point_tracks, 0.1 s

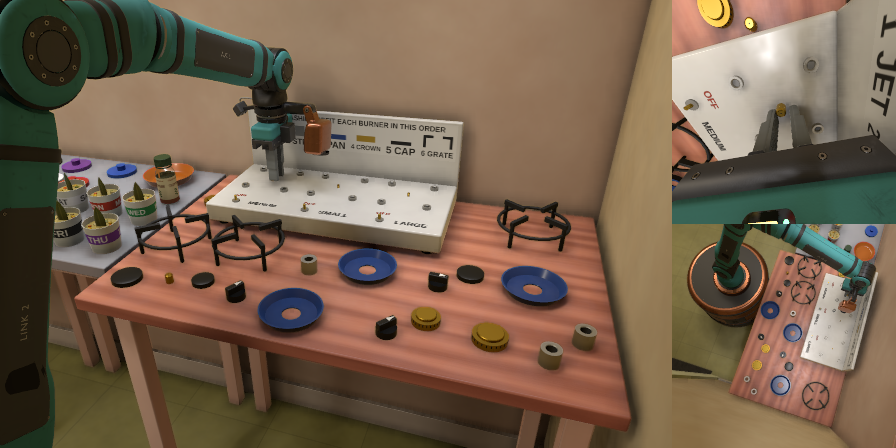R -131 -113 1159, 2 88 48, 32 -46 83, 17. Camera 522, -2 -88 -48
0: (271.0, 118.7, 1.102)
1: (271.9, 175.0, 1.144)
2: (278.9, 168.6, 1.175)

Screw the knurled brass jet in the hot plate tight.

0: (263.1, 118.0, 1.105)
1: (264.4, 174.2, 1.147)
2: (271.5, 167.8, 1.178)
